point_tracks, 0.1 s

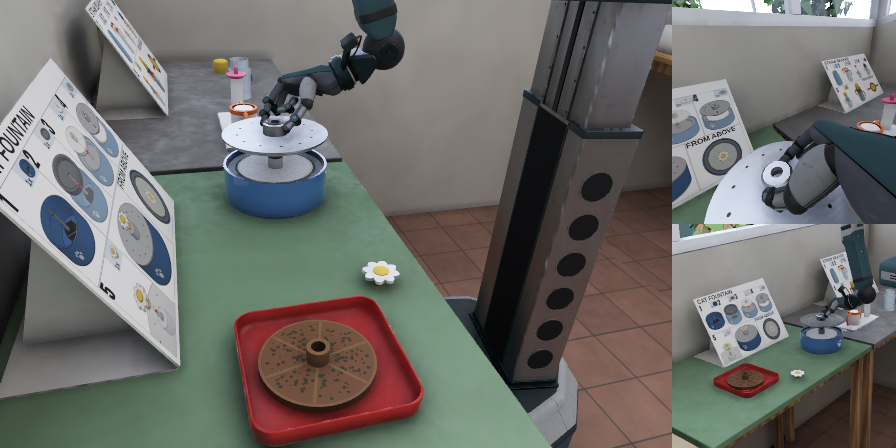R -108 -183 937, -46 86 -22, -82 -32 47, 24, tips 15 19 124, 14 71 125, 6 45 63. Camera 465, 4 -86 -50
0: (306.7, 68.3, 0.964)
1: (284.3, 123.9, 0.927)
2: (265.6, 118.4, 0.947)
3: (0.015, 0.019, 0.124)
4: (0.014, 0.071, 0.125)
5: (0.006, 0.045, 0.063)

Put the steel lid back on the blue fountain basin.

0: (306.6, 73.8, 0.969)
1: (281.0, 128.4, 0.935)
2: (268.9, 124.7, 0.949)
3: (0.016, 0.038, 0.120)
4: (0.017, 0.053, 0.120)
